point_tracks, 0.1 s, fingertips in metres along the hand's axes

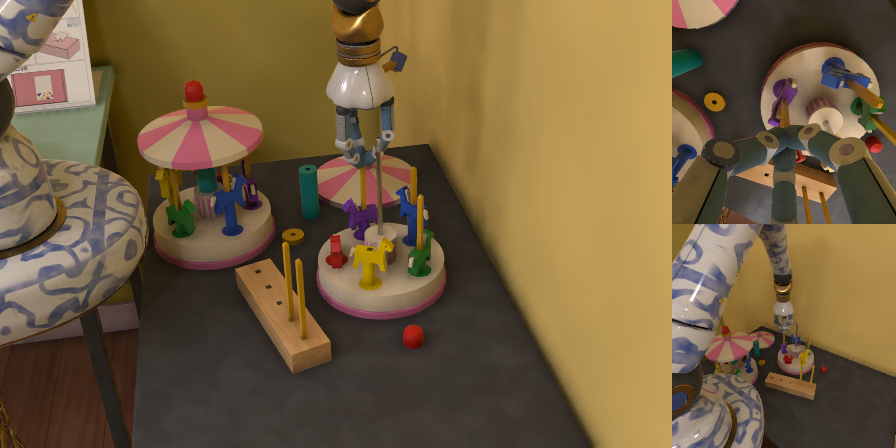R 38 -98 1216, 5 84 55, 35 50 -79, 0, tips 0 -4 146, 6 3 146, -6 4 146. Base. Camera 759, -4 -84 -55
0: (358.4, 77.8, 1.151)
1: (358.4, 152.3, 1.224)
2: (363.6, 158.3, 1.208)
3 thumb: (0.000, -0.004, 0.146)
4 index: (0.006, 0.003, 0.146)
5 middle: (-0.006, 0.004, 0.146)
base: (0.000, 0.000, 0.000)

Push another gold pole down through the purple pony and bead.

0: (358.3, 83.3, 1.155)
1: (357.8, 157.2, 1.229)
2: (363.1, 163.3, 1.213)
3 thumb: (0.000, 0.001, 0.144)
4 index: (-0.001, 0.000, 0.143)
5 middle: (0.001, -0.001, 0.143)
